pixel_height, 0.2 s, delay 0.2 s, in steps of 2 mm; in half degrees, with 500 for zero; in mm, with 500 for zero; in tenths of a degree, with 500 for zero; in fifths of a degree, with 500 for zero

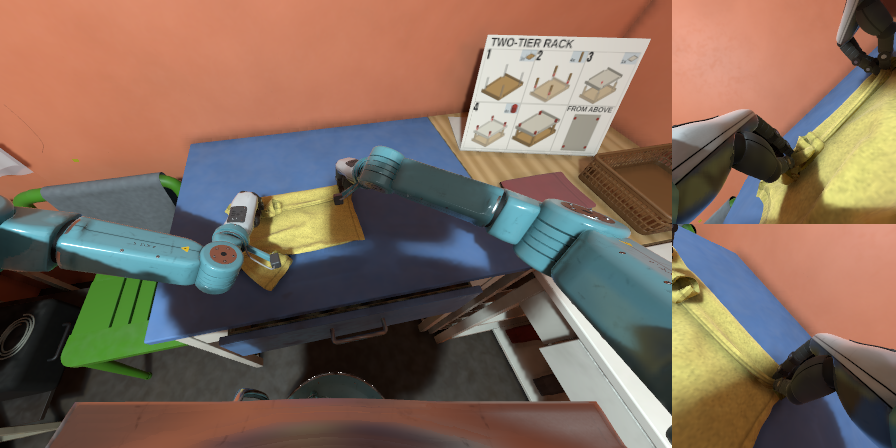R 24 484 447, -5 99 13, -36 -13 93, 0, tips 16 46 122, 22 54 125, 4 52 123. L -192 476 372, -3 82 57, 4 57 -82, 0, tips 14 -44 122, 21 -55 126, 5 -53 124. Base. Head 0 55. Camera 1289, 0 82 57, 100 0 0

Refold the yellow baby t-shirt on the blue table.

R344190402500500500510t499486503i499507500m500509502 L258209406497500499510t501512502i501494499m500491501 B500500500
